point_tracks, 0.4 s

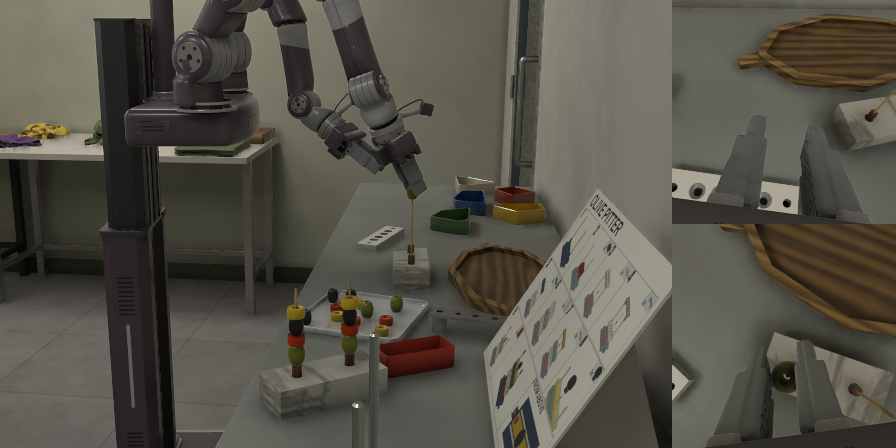R 159 -77 1613, 43 81 40, 42 22 -88, 21. L 93 -132 1794, 75 64 -20, -42 22 -88, 28. Base. Camera 1347, 0 -97 -24
0: (389.8, 134.5, 1.565)
1: (408.9, 183.3, 1.631)
2: (419.2, 186.8, 1.596)
10: (336.8, 131.4, 1.818)
11: (372.6, 165.9, 1.774)
12: (380.6, 162.6, 1.815)
base: (0.000, 0.000, 0.000)

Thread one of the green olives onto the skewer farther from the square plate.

0: (388.9, 163.2, 1.579)
1: (408.0, 210.6, 1.644)
2: (417.7, 214.6, 1.610)
10: (336.9, 131.5, 1.818)
11: (372.7, 166.0, 1.774)
12: (380.8, 162.6, 1.815)
